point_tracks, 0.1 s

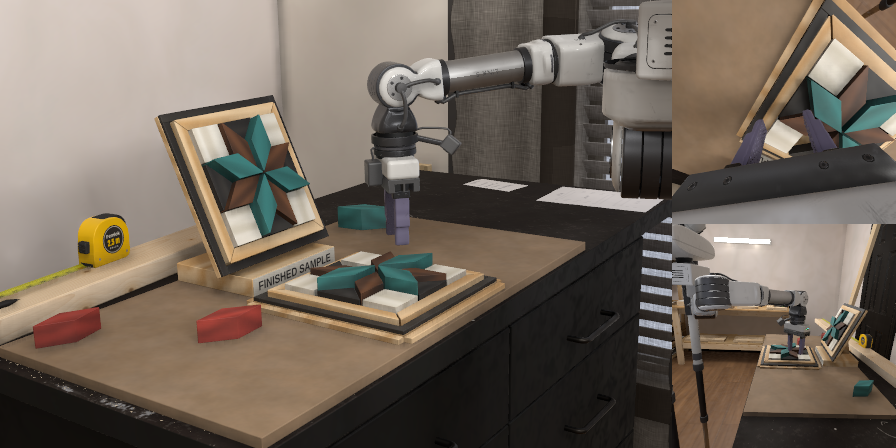R 94 12 1415, 4 97 25, 16 24 -96, 52. Base. Camera 460, -4 -97 -25
0: (394.0, 153.4, 1.384)
1: (391.1, 224.9, 1.449)
2: (401.7, 236.7, 1.380)
base: (0.000, 0.000, 0.000)

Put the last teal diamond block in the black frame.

0: (386.6, 146.0, 1.437)
1: (383.9, 215.2, 1.502)
2: (394.0, 226.2, 1.433)
